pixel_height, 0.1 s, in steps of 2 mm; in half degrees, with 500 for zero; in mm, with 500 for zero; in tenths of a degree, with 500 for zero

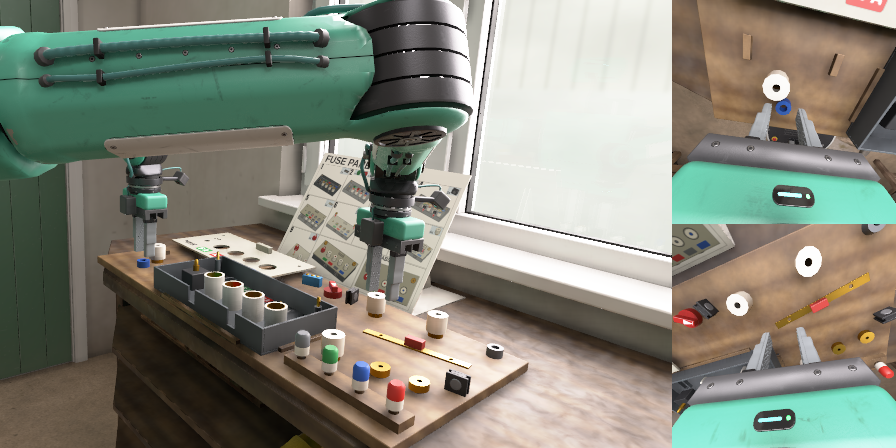R 94 267 779, -1 100 0, 58 1 -81, 37. L -379 307 1039, -1 100 0, 70 0 -72, 37. Base. Camera 1145, 2 21 98, 100 -8 0

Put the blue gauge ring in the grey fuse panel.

R424293439500505500500 L143248419500500500500 B500500500
